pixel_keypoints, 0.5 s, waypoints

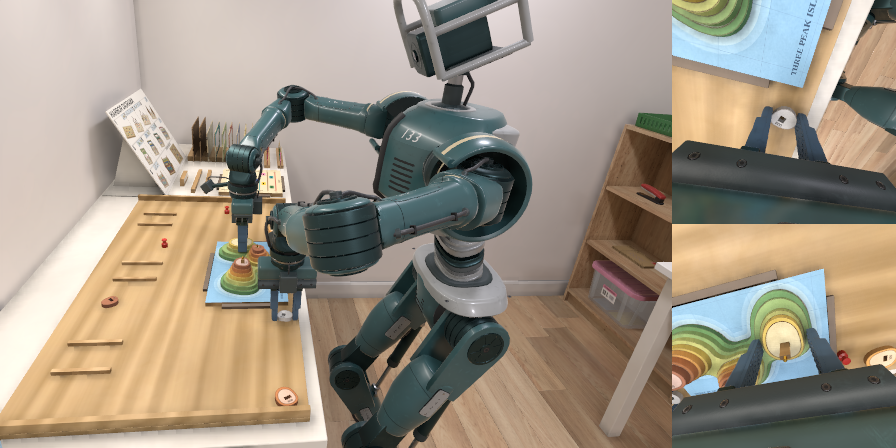R -228 41 1101, -9 90 42, -14 -43 89, 57. L -103 181 907, -9 90 42, 98 1 18, 30. Base. Camera 574, 9 -90 -42

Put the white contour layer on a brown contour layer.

R408444495407524492408501498 L449544498456620498437623497 B500500500
